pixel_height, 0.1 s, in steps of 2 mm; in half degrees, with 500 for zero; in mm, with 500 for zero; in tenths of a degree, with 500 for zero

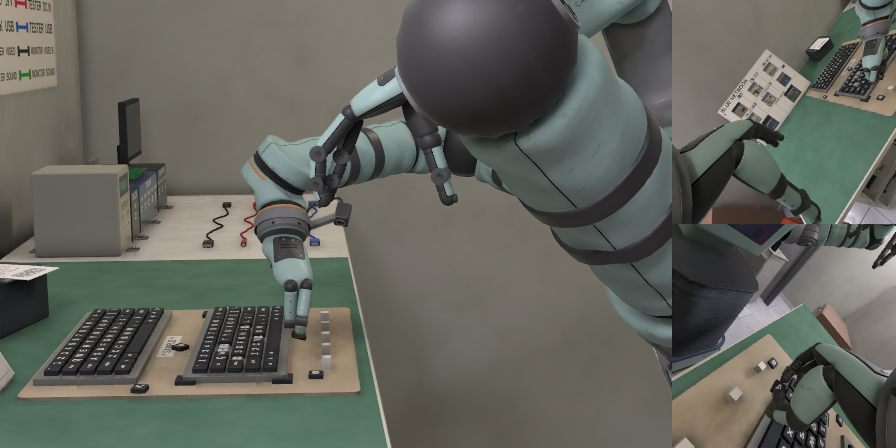R -47 326 1163, 0 100 0, 10 0 -100, 6, tips 14 25 90, 15 50 91, 5 37 56. L 39 119 853, 0 100 0, 98 0 -17, 81, tips 13 10 103, 18 -89 104, 3 -90 105. Base. Camera 1183, 0 17 99, 100 1 0

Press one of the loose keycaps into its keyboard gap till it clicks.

R288336429500525500496t500502499i500497499m500500500 L385192532 B500500500
